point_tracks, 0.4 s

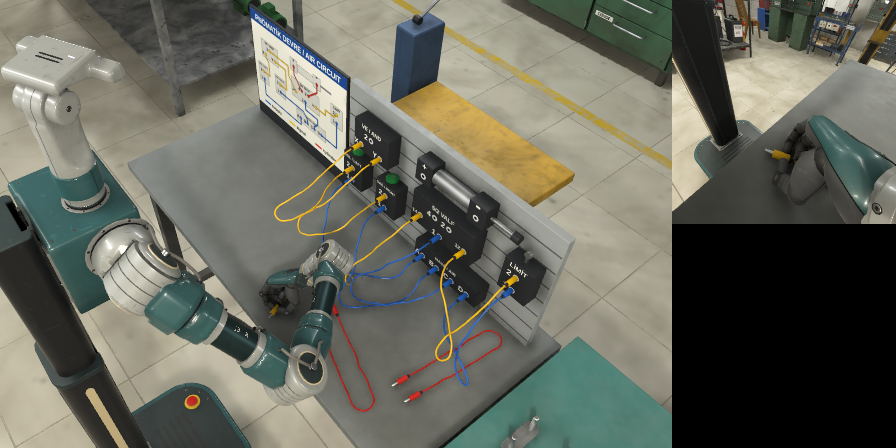R -147 212 1537, -24 87 42, -84 -40 36, 0, tips 19 35 105, 19 56 106, 7 43 68, -10 40 60, -21 40 54. Base. Camera 1277, 0 -67 -74
0: (284.7, 268.8, 1.486)
1: (278.0, 312.2, 1.533)
2: (271.3, 308.5, 1.540)
3: (0.019, 0.035, 0.105)
4: (0.019, 0.056, 0.106)
5: (0.007, 0.043, 0.068)
6: (-0.010, 0.040, 0.060)
7: (-0.021, 0.040, 0.054)
base: (0.000, 0.000, 0.000)

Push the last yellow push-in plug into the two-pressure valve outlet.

0: (284.4, 264.0, 1.474)
1: (278.0, 308.2, 1.521)
2: (271.2, 304.6, 1.528)
3: (0.020, 0.053, 0.095)
4: (0.022, 0.039, 0.096)
5: (0.007, 0.043, 0.064)
6: (-0.010, 0.041, 0.057)
7: (-0.021, 0.041, 0.052)
